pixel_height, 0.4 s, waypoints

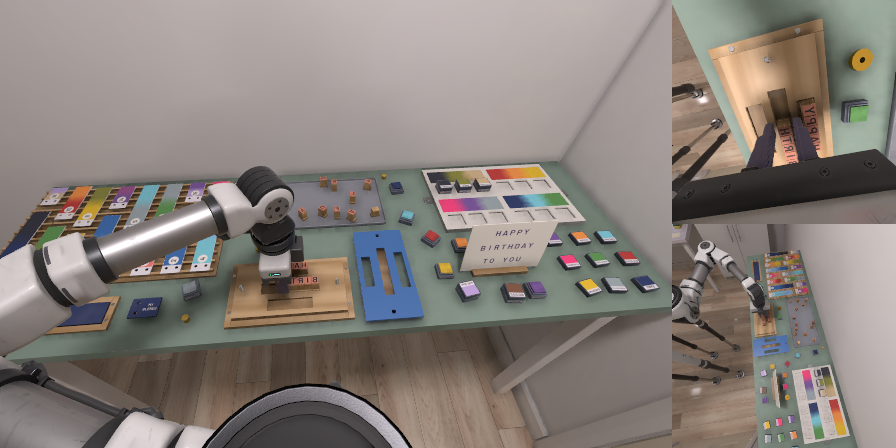R -101 526 328, 0 100 0, -9 0 100, 25. Base. Head -13 48. Camera 571, 0 74 67, 100 0 0

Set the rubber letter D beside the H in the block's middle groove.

R281268064 B499500500 E499498
